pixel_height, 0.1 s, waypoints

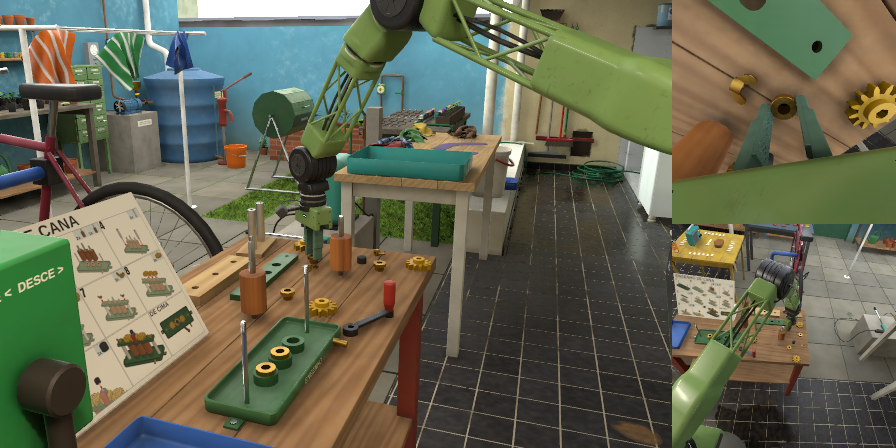R -55 509 1392, 0 100 0, -51 0 86, 31. Base. Camera 524, 0 29 96, 100 0 0

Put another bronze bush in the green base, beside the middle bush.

R313252028500501500469 B500501500
